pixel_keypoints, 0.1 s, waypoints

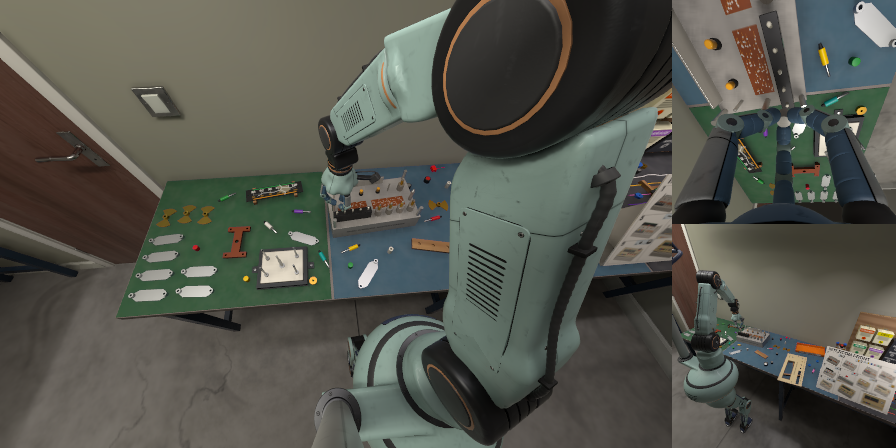R 10 -66 672, 0 48 88, -54 74 -40, 11, tips 0 -13 146, 11 6 146, -12 7 146. Base. Head -5 60. Camera 713, 0 -50 -87

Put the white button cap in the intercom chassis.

R501429501503464498498472504t500512494i485491491m515491490 B500500500 E499499
